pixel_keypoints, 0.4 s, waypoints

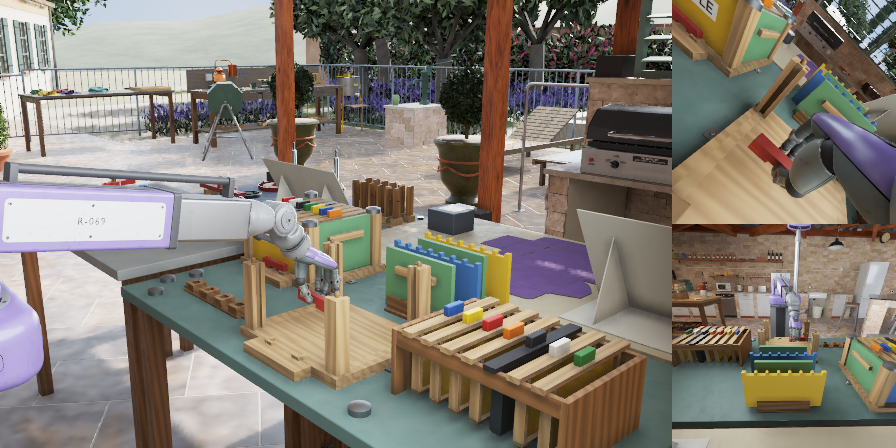R -49 159 1486, 0 97 26, 72 -18 67, 12, tips 15 36 121, 21 64 122, 4 62 125, -12 77 120, -28 79 107. Base. Camera 1398, 0 -97 -25

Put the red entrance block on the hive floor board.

R465547439462631442469628437t500510497i500496500m500495498r500500500l500500500 B500500500
